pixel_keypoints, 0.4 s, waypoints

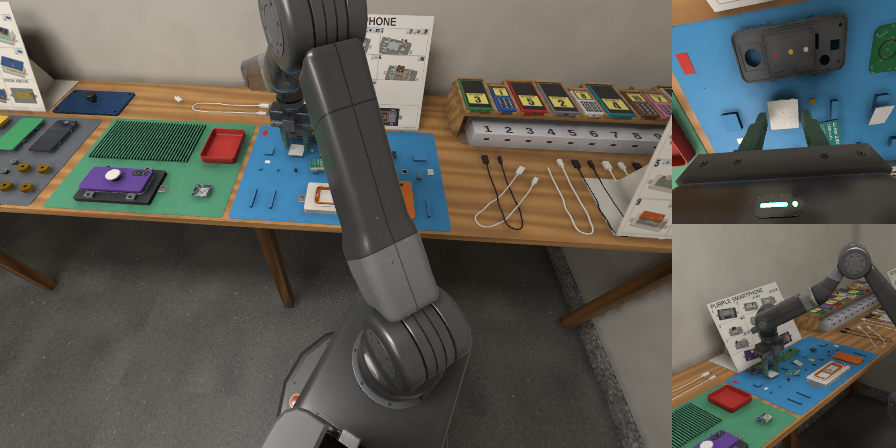R -114 -227 862, -1 58 81, 99 11 -7, 46. Base. Camera 598, 0 -58 -81

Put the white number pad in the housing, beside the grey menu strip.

R455329508449382507471385508 B500500500
